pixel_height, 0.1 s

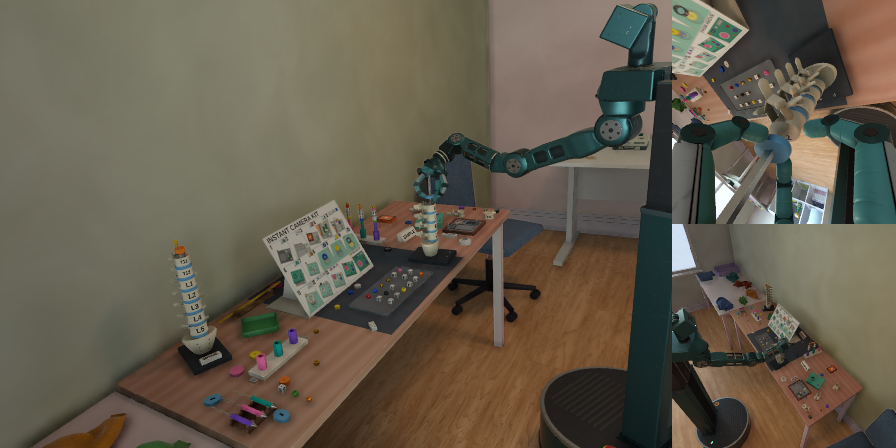R 294 599 1848, -25 86 -44, 96 26 -4, 42, tips 0 -28 136, 28 16 142, -23 13 135. Base. Camera 841, -4 33 94, 99 12 0

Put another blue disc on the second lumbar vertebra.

R431202226500500500485t500507497i502501502m508496496 B500500500
